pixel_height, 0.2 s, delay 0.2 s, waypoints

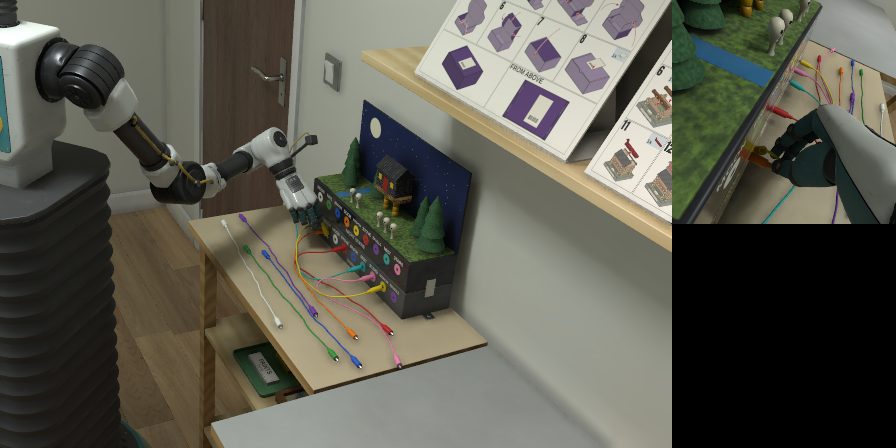R 23 1002 1868, 29 95 15, 48 0 -88, 0, tips 15 42 125, 24 55 126, 6 53 126, -10 40 65, -21 39 59. Base. Camera 1067, 4 47 88, 100 -8 0

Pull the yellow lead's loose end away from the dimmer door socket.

R311216082500491500501t501512496i499495499m500494497r500500497l500500498 B500500500
